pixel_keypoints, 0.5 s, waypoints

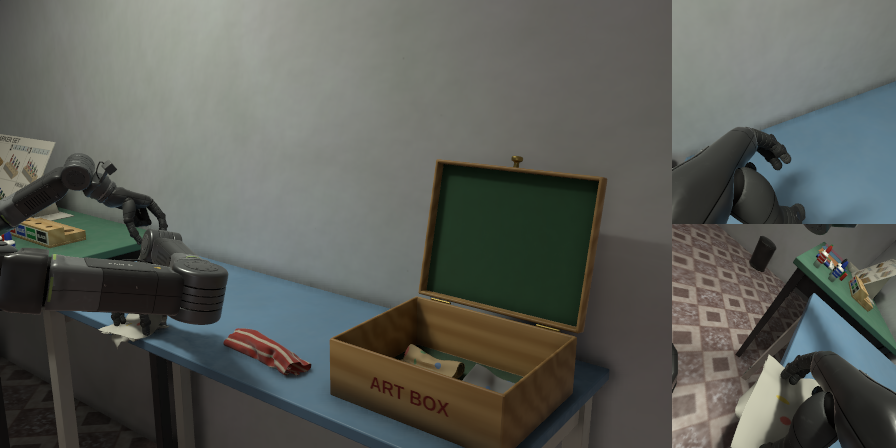R -452 223 1570, 0 97 24, -78 -15 61, 80, tips 15 -1 124, 23 94 125, 6 95 125, -10 40 66, -22 39 60. L -450 26 1713, 37 93 3, -63 28 -72, 49, tips 15 -15 125, 24 -79 126, 6 -79 126, -10 -40 66, -21 -39 59. Base. Camera 615, -1 -97 -25

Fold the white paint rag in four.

R291569498308653498283639495t500500500i501500500m500500501r500500500l500500500 L295448498303522500324512497t500500500i500502500m500500500r500499500l500500500 B500501500
